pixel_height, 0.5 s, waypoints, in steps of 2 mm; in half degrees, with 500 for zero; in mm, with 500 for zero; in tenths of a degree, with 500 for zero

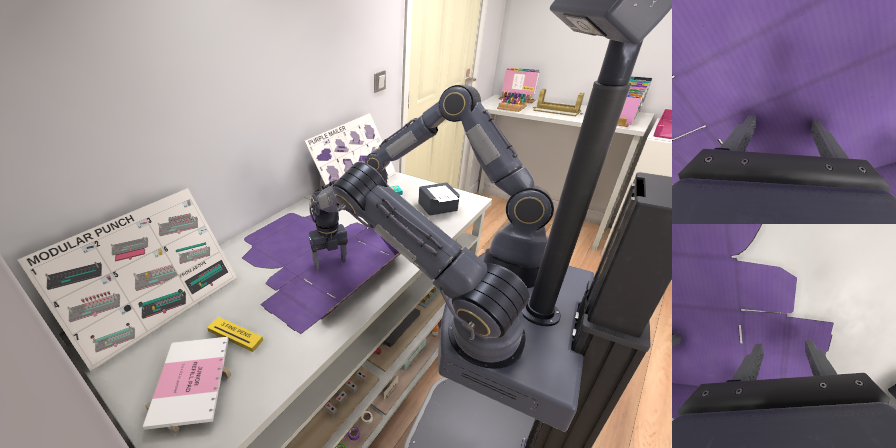R 101 722 1148, -4 100 -6, 55 7 83, 60. L -62 759 969, -1 100 1, 94 0 33, 80. Base. Camera 1594, -3 54 84, 100 6 0

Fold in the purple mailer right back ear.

R361220426498520501500 L330265410499501499501 B500500500
